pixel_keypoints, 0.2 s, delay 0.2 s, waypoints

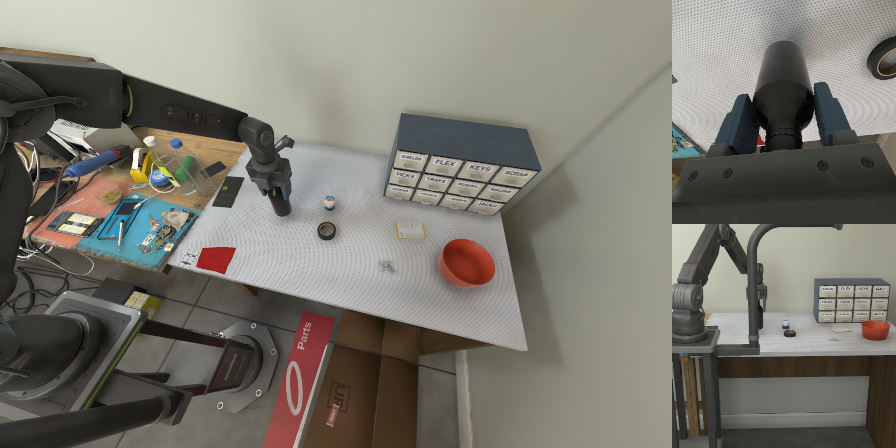R -170 -95 639, 0 54 84, 97 19 -12, 55. Camera 1373, 0 -54 -84

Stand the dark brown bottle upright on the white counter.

R433399479434446482453452484
